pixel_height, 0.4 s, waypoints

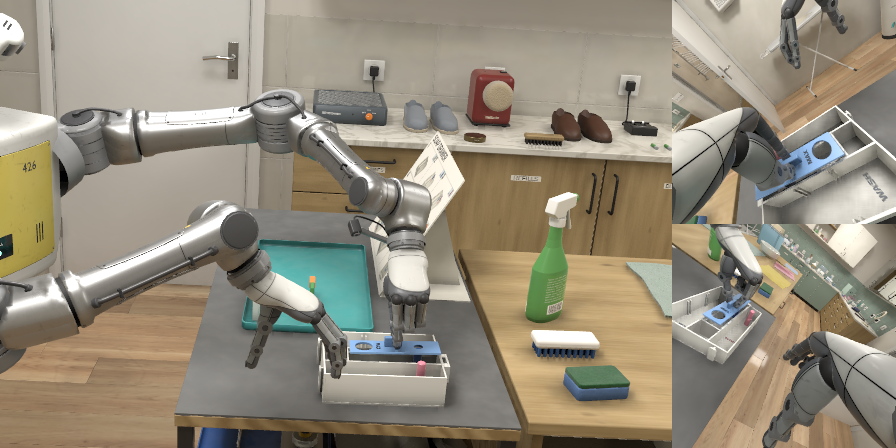R -24 626 1168, 2 100 0, 100 -2 -4, 104, tips 9 -10 133, 25 112 135, 7 113 135, -11 113 131. L 144 672 1352, 1 100 -3, -10 3 99, 0, tips 17 -39 134, 18 -59 135, 7 -48 68, -11 -47 60. Base. Camera 760, 2 33 94, 100 -6 0

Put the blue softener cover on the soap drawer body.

R293359134t500500500i500500500r500500500 L396344075500500500500t501491497i501508497m500500500r500500500 B500500500
